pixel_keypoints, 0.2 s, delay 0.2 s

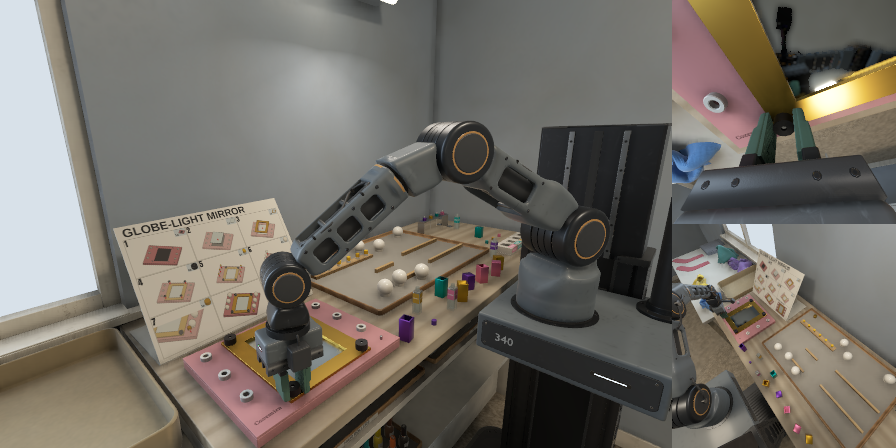R -72 266 588, 3 97 25, 86 -16 49, 24. Base. Camera 450, -3 -97 -25

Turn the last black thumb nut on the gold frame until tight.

R451640501440747495472728506 B500500500
